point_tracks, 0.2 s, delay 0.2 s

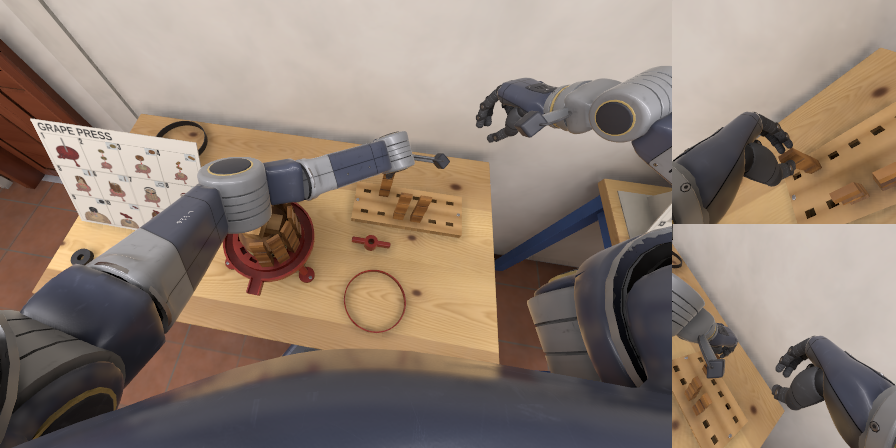R 298 -185 568, -5 27 96, -29 -93 24, 18, tips 15 30 125, 23 64 126, 7 63 125, -10 40 66, -22 40 60. L 145 -147 792, 0 42 91, -18 89 -42, 17, tips 15 -31 124, 24 -63 126, 7 -63 126, -10 -40 66, -21 -40 59. Base. Head -5 65. Camera 795, 0 -42 -91
0: (531.1, 82.6, 0.452)
1: (492.5, 136.0, 0.563)
2: (484.2, 119.3, 0.572)
3: (0.015, 0.030, 0.125)
4: (0.023, 0.064, 0.126)
5: (0.007, 0.063, 0.125)
6: (-0.010, 0.040, 0.066)
7: (-0.022, 0.040, 0.060)
10: (397.2, 138.4, 0.683)
11: (388.0, 174.4, 0.784)
12: (389.4, 163.3, 0.799)
13: (0.015, -0.031, 0.124)
14: (0.024, -0.063, 0.126)
15: (0.007, -0.063, 0.126)
16: (-0.010, -0.040, 0.066)
17: (-0.021, -0.040, 0.059)
base: (0.000, 0.000, 0.000)
head: (-0.089, 1.135)

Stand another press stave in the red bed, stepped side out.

0: (531.1, 82.6, 0.452)
1: (492.5, 136.1, 0.563)
2: (484.2, 119.3, 0.572)
7: (-0.021, 0.040, 0.060)
10: (397.2, 138.3, 0.683)
11: (388.3, 172.5, 0.786)
12: (389.2, 164.9, 0.797)
13: (0.015, -0.035, 0.124)
14: (0.023, -0.054, 0.125)
15: (0.007, -0.055, 0.125)
